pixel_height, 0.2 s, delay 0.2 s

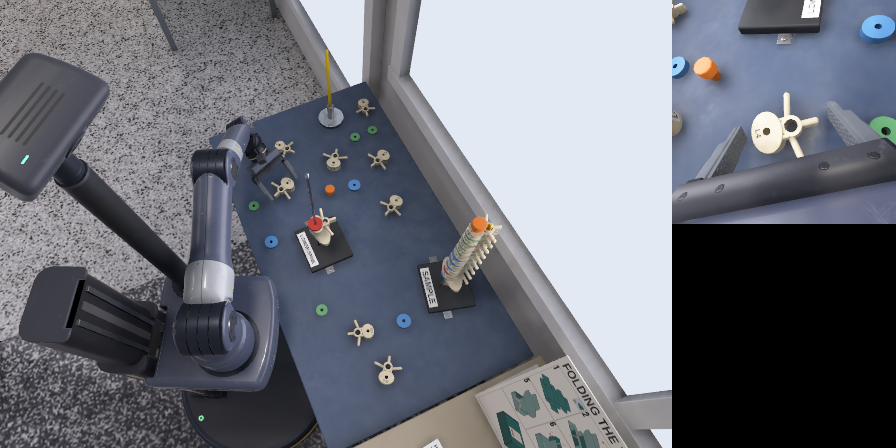R -216 1256 726, 49 74 -46, -68 0 -73, 99. Base. Camera 1287, -3 91 42, 100 3 0

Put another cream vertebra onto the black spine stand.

R282187020500500500500 B500500500
